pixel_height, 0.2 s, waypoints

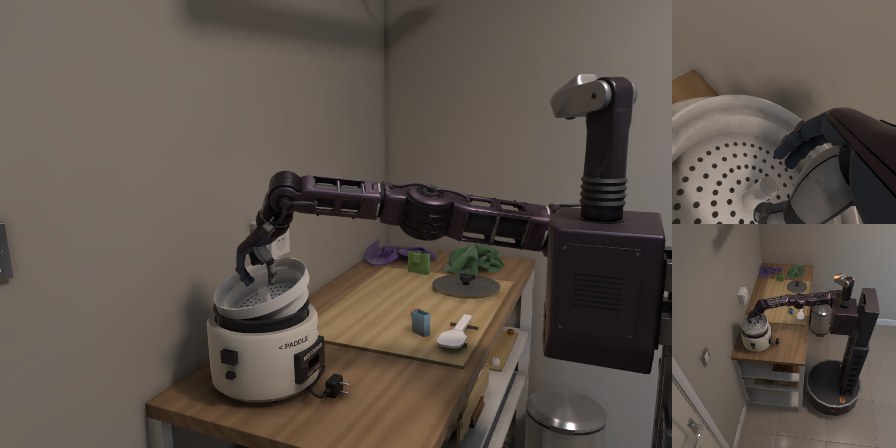R -163 363 1104, 15 98 10, -89 10 44, 40, tips 12 13 104, 20 66 105, 5 65 105, -9 34 55, -18 33 50. Base. Camera 588, -1 22 97, 100 3 0

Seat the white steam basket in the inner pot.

R259279223500499499501t500500500i500500500m500500500r500500499l500500500 B500500500
